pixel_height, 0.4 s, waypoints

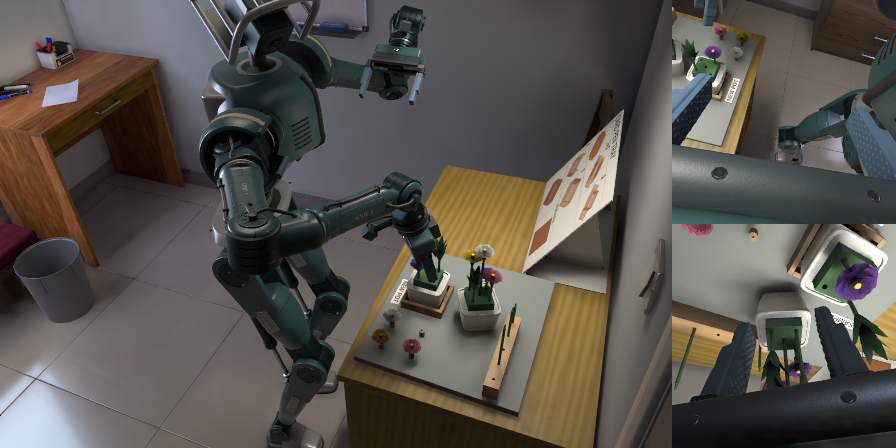R 135 828 893, 26 96 6, -24 0 97, 49. L 80 617 1252, -32 54 -78, -93 -2 37, 110. Base. Camera 1026, -4 62 78, 100 6 0

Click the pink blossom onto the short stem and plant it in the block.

R411334091500555510500 L386094408
